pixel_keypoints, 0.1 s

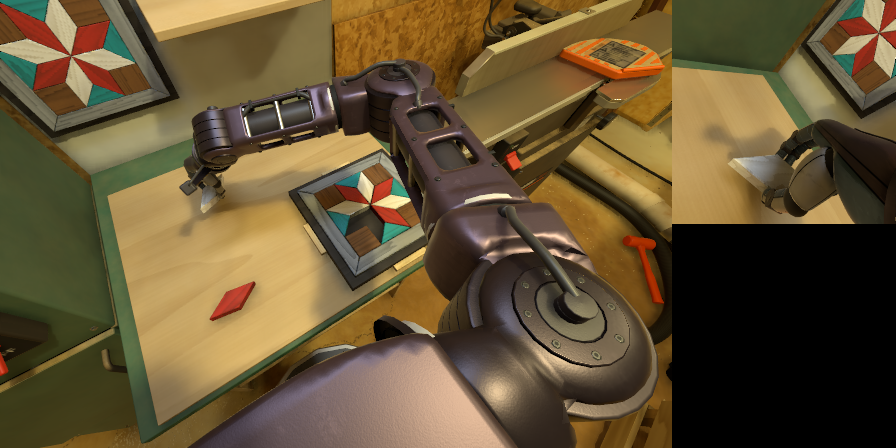R -260 -74 576, 0 52 85, -82 -49 29, 33, tips 13 16 104, 20 61 105, 5 61 105, -9 36 47, -18 35 43. Base. Head -32 58. Camera 526, 0 -53 -85

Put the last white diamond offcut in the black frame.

R389387490415457495402447486t501516497i499492498m500492498r500500500l500500500 B500500500
